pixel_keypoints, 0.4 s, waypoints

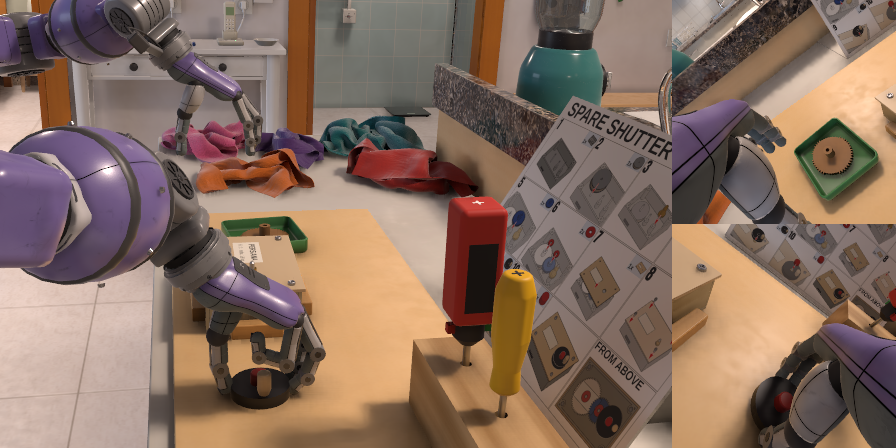R -74 155 813, -4 94 33, 98 -3 20, 51, tips 16 11 124, 24 77 125, 6 78 125, -10 40 61. L -176 -114 1194, -3 94 33, -98 3 -18, 85, tips 15 3 124, 21 -96 126, 4 -97 125, -12 -98 122. Base. Camera 445, 3 -94 -33

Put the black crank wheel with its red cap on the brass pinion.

R426555497397723499453718496t501515498i499493499m500491498r500501497 L379261500346384500414382500t500499500i500500500m500500500r500500500 B500500500
